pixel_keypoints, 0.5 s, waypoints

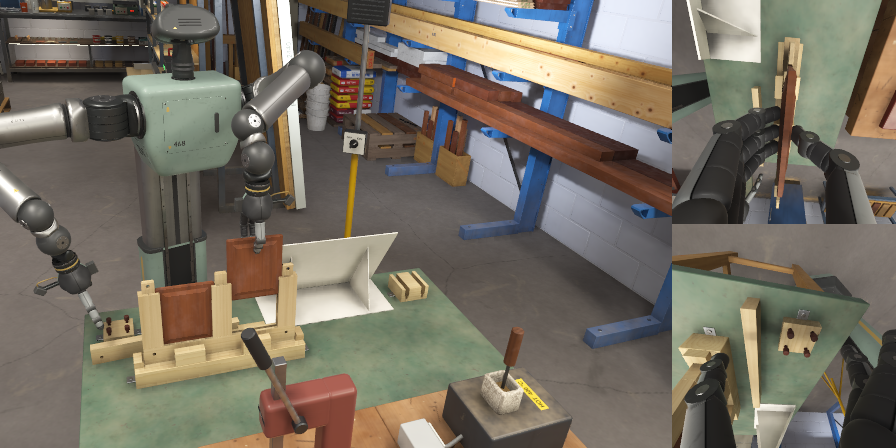R -653 227 1471, 15 81 57, -57 -40 72, 126, tips 0 -75 145, 23 103 129, 0 74 146, -23 103 129. L -202 52 1385, -9 88 47, 35 47 -81, 8, tips 0 15 144, 23 -11 147, 0 -11 146, -23 -11 147. Base. Camera 1033, 7 -89 -44

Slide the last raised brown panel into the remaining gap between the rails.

R238574500264646500250605500t500500500i500500500m500500500r500500500 L421514530420577531418571526t500478489i500513495m500512495r500513495 B501500500
